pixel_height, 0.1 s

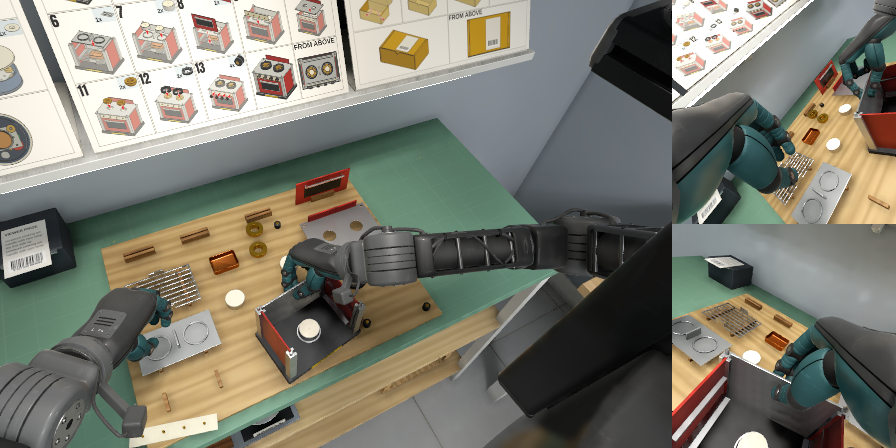R -13 682 381, -28 95 -13, -67 -9 74, 0, tips 16 39 124, 24 55 125, 7 53 125, -10 41 61. L -201 588 253, 4 97 26, -12 26 -96, 15, tips 15 -32 124, 24 -62 125, 7 -62 125, -10 -40 66. Base. Camera 798, 7 79 61, 100 -9 0

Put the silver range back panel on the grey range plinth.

R294290111500500500501t500506498i500499500m500497499r500500501 L154330211500500500501t500500500i500501500m500500500r500500500 B500500500
